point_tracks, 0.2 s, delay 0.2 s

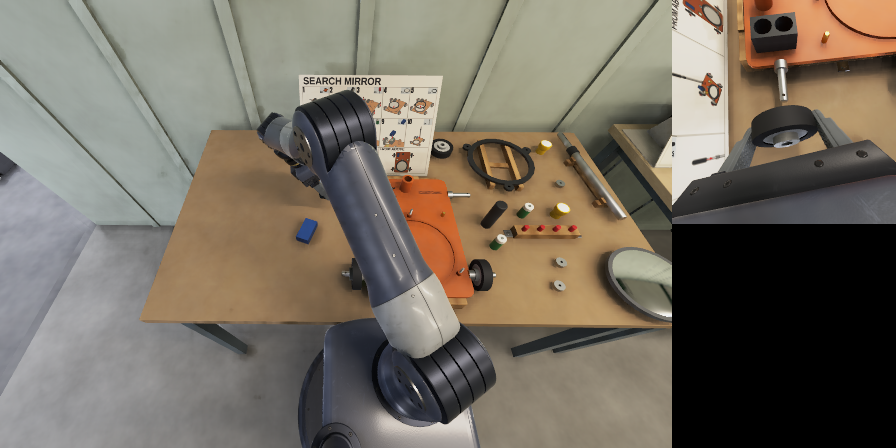R -29 -114 832, 53 48 70, 14 76 -63, 78. Base. Head 0 57. Camera 716, 0 -54 -84
0: (300.5, 158.4, 0.748)
1: (323.4, 173.7, 0.863)
2: (327.4, 196.0, 0.801)
base: (0.000, 0.000, 0.000)
head: (-0.001, 0.996)

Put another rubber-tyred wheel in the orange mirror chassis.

0: (295.9, 169.6, 0.776)
1: (329.6, 178.2, 0.863)
2: (329.1, 198.9, 0.818)
